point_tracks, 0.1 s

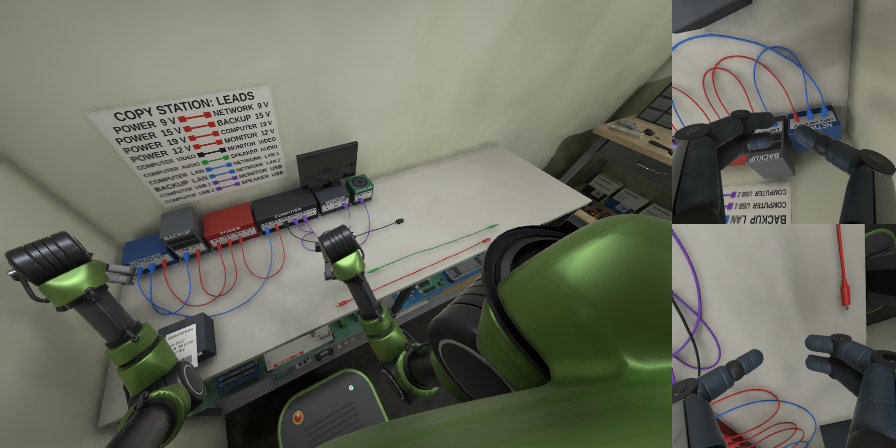R -24 143 747, -8 66 74, 15 75 -65, 41, tips 0 -29 130, 12 29 131, -12 29 131. L -571 146 600, -1 38 92, -100 1 -1, 19, tips 0 19 129, 12 -17 130, -12 -18 131. Base. Head -24 50. Camera 1601, 0 -64 -77
0: (329.9, 244.6, 0.658)
1: (326.5, 258.2, 0.767)
2: (328.9, 274.0, 0.727)
3: (0.000, -0.029, 0.130)
4: (0.012, 0.029, 0.131)
5: (-0.012, 0.029, 0.131)
10: (73.5, 268.8, 0.489)
11: (114.0, 277.6, 0.599)
12: (129.0, 277.4, 0.600)
13: (0.000, 0.019, 0.129)
14: (0.012, -0.017, 0.130)
15: (-0.012, -0.018, 0.131)
base: (0.000, 0.000, 0.000)
head: (-0.420, 0.874)

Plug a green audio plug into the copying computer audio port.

0: (337.2, 252.1, 0.632)
1: (332.5, 265.7, 0.738)
2: (337.1, 278.4, 0.711)
3: (0.000, -0.023, 0.129)
4: (0.012, 0.021, 0.130)
5: (-0.012, 0.021, 0.130)
10: (73.4, 268.8, 0.489)
11: (114.0, 277.6, 0.599)
12: (128.9, 277.4, 0.600)
13: (0.000, 0.020, 0.130)
14: (0.012, -0.018, 0.131)
